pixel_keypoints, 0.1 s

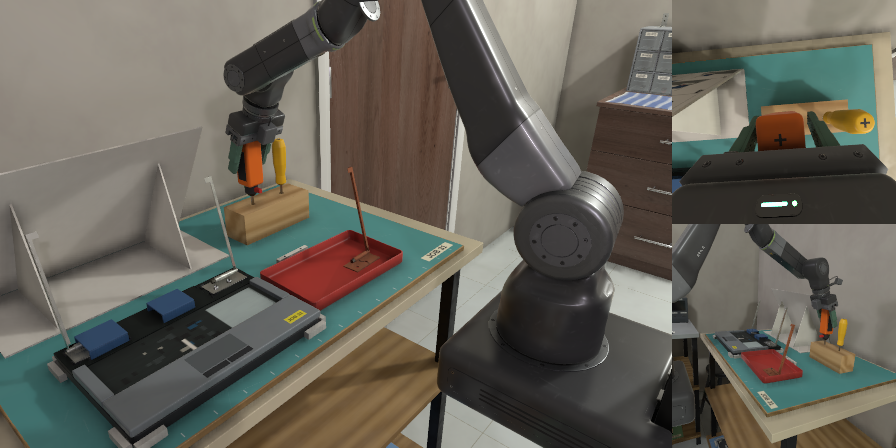R -187 -131 1087, -28 72 63, 67 -33 67, 66. Base. Camera 1325, -1 -90 -43

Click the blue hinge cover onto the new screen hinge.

R430335484 B500500500
